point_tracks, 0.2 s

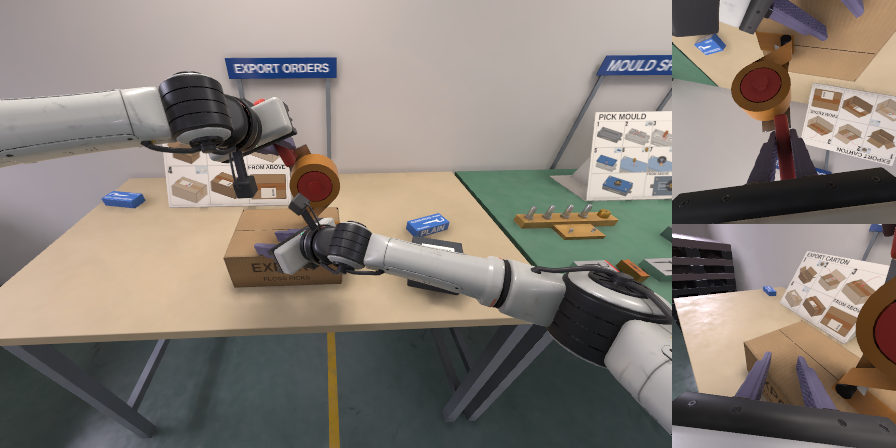R -148 42 601, -66 3 75, 66 -46 59, 46. L -108 -158 540, 16 -14 98, -93 32 20, 22. Base. Head 4 38. Camera 1372, 0 -79 -61
0: (299.0, 242.7, 0.510)
1: (257.4, 249.0, 0.581)
2: (280.9, 234.3, 0.620)
10: (255.1, 134.3, 0.423)
11: (272.8, 148.9, 0.544)
12: (291.1, 141.2, 0.536)
base: (0.000, 0.000, 0.000)
head: (0.068, 0.662)

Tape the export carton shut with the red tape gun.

0: (299.2, 245.4, 0.515)
1: (264.1, 248.2, 0.595)
2: (276.7, 240.3, 0.617)
10: (226.4, 141.2, 0.429)
11: (256.5, 151.8, 0.548)
12: (264.9, 147.6, 0.543)
head: (0.068, 0.659)
